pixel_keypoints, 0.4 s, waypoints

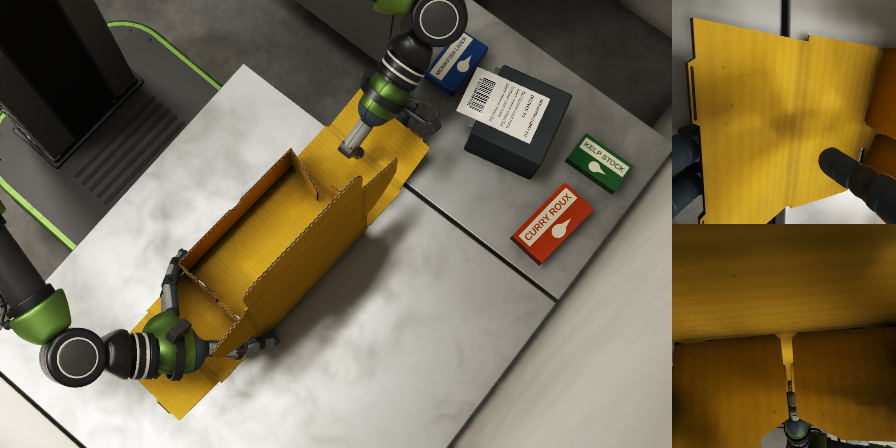R -153 106 1234, 54 -47 70, -75 -64 16, 126, tips 0 -85 139, 12 85 140, -12 87 137. L 51 -117 1294, -16 50 85, -66 59 -47, 45, tips 0 32 129, 12 -31 130, -12 -31 131. Base. Camera 2030, 1 -25 -97

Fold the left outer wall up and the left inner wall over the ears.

R334681501430660501354560501t500516507i500479508m500493504 L523300458502408457531374456t500500500i500500500m500500501 B500500500
